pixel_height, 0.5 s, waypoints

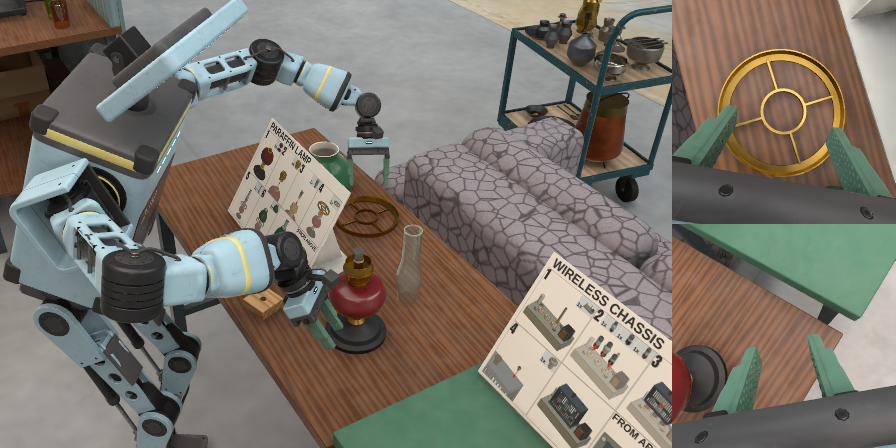R 8 1051 1069, 49 86 -15, -28 -1 -96, 46. L 107 1151 1776, 3 87 -50, -100 0 -5, 86. Base. Camera 1257, 1 59 81, 100 -1 0

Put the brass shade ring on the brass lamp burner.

R323364186500539499500 L367189074500502499500 B500500500
